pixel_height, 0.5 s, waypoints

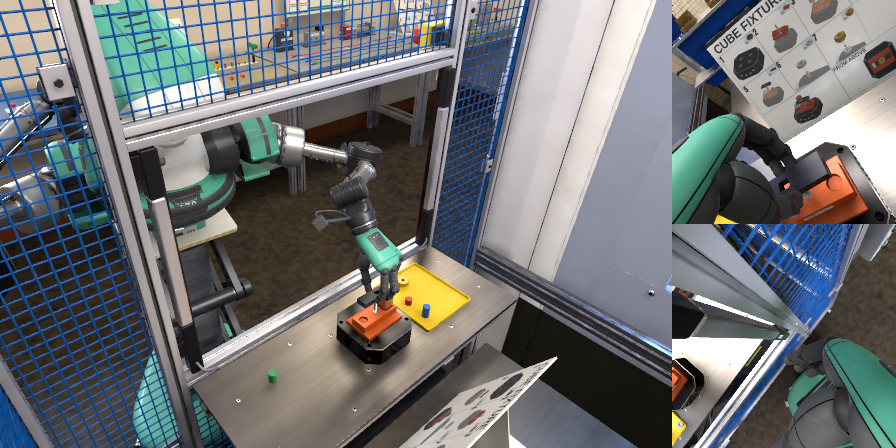R -345 443 757, 76 58 30, -29 72 -63, 96, tips 15 -12 123, 21 106 124, 4 106 125, -13 107 122, -28 104 102. L 96 681 745, -1 100 -5, -68 3 73, 20, tips 15 -29 124, 24 -63 125, 7 -64 125, -10 -43 56, -22 -42 51. Base. Camera 821, 1 56 83, 100 -2 0

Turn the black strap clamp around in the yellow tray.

R147189378 L374293135501501499485t503473490i497515495m499513495r500500499l501500500 B500500500
